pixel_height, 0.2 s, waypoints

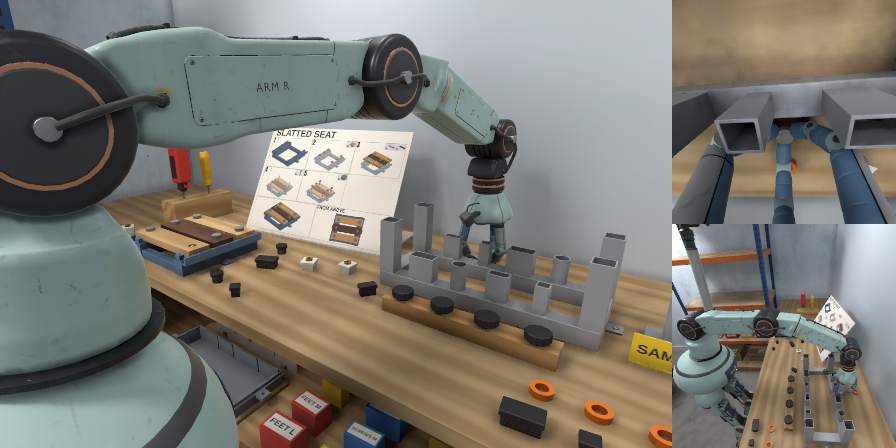R 306 337 789, 5 100 -1, -29 2 96, 16, tips 0 -15 146, 14 8 146, -14 8 146. Base. Camera 354, 0 30 95, 100 2 0

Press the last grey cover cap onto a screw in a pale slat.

R484258021500500500485t500507496i489494494m511494495 B500500500
